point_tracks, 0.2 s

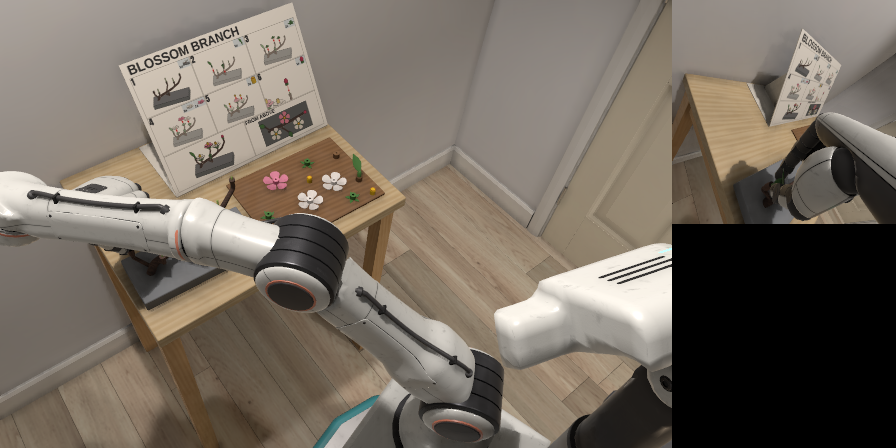R -390 29 1073, 10 61 79, 35 -76 55, 0, tips 21 51 176, 23 77 178, 9 64 89, -14 61 80, -31 59 73. Base. Camera 997, 4 -62 -79
0: (98.0, 196.9, 0.979)
1: (122.2, 242.7, 1.068)
2: (128.0, 234.3, 1.079)
3: (0.021, 0.051, 0.176)
4: (0.023, 0.077, 0.178)
5: (0.009, 0.064, 0.089)
6: (-0.014, 0.061, 0.080)
7: (-0.031, 0.059, 0.073)
base: (0.000, 0.000, 0.000)

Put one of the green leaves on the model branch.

0: (98.7, 197.5, 0.981)
1: (122.8, 243.1, 1.070)
2: (128.6, 234.8, 1.081)
3: (0.022, 0.059, 0.174)
4: (0.024, 0.069, 0.175)
5: (0.009, 0.064, 0.090)
6: (-0.014, 0.062, 0.079)
7: (-0.030, 0.058, 0.073)
